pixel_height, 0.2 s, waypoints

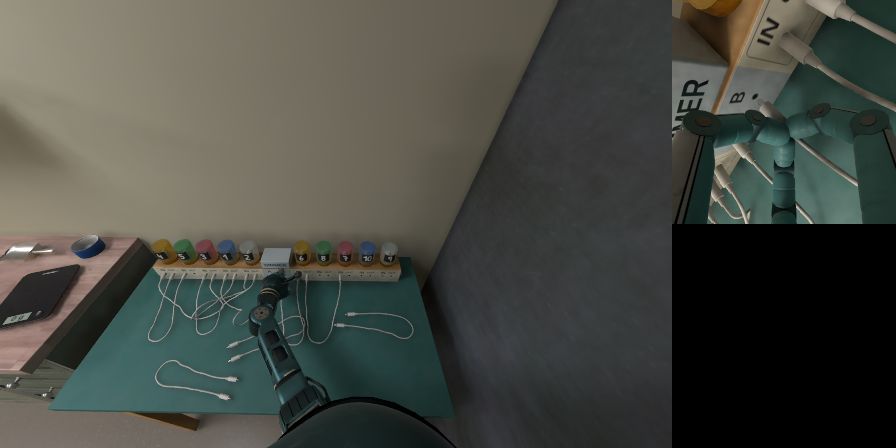R -202 759 485, 2 77 64, -1 64 -77, 0, tips 0 -4 134, 9 5 138, -9 5 138. Base. Head 17 43. Camera 801, 0 68 73, 100 0 0

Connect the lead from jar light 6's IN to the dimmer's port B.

R282281041499500500520t500517485i472484467m527484468 B500500500 E499500
